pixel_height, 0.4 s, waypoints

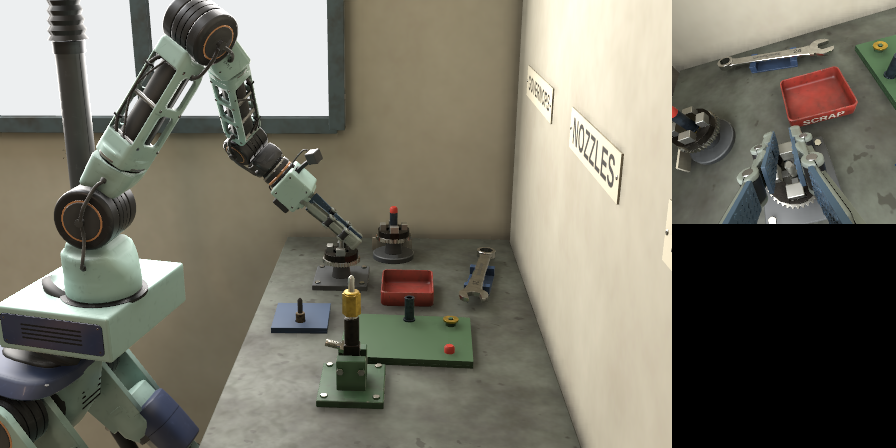R 22 544 1581, 73 68 -6, -9 0 -100, 17. Base. Camera 640, 0 31 95, 100 1 0

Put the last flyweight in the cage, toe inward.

R350238091500500500483 B500500500
